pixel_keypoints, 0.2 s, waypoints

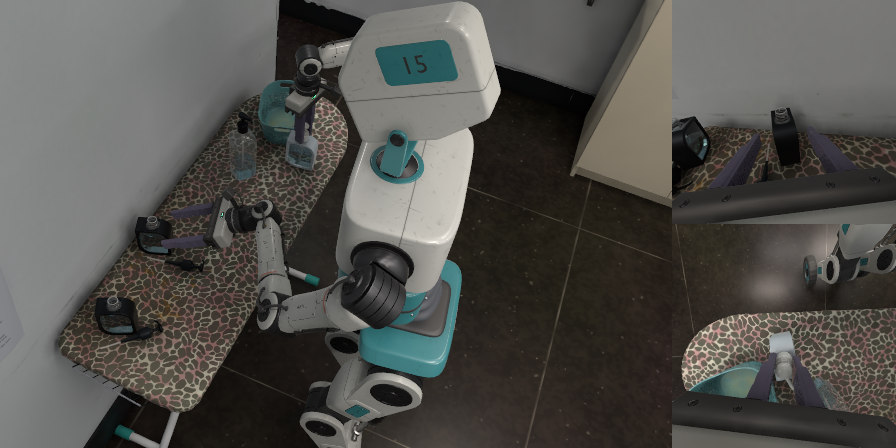R -91 -250 1951, -9 61 78, -55 63 -55, 29. L -410 13 1751, -94 13 30, 10 -77 63, 85. Base. Camera 2207, 10 -62 -78

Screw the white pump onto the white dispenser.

R469324507475360511459383502 L379497500 B500500500
